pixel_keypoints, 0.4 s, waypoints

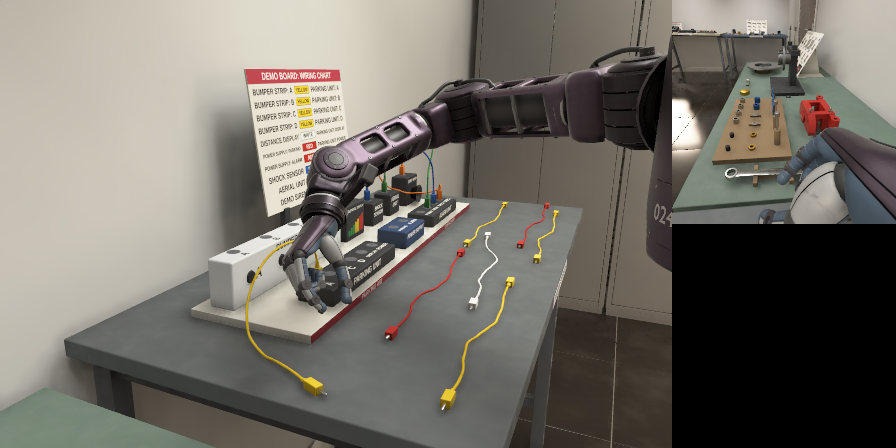R -5 95 704, 41 88 -25, -78 19 -60, 15, tips 13 20 104, 13 59 105, 5 36 62, -8 33 55, -18 33 50. Base. Camera 396, -1 -97 -26

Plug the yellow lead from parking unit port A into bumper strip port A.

R436543546482659549458672547t500500500i500500500m499500500r500500499l500500500 B500500500
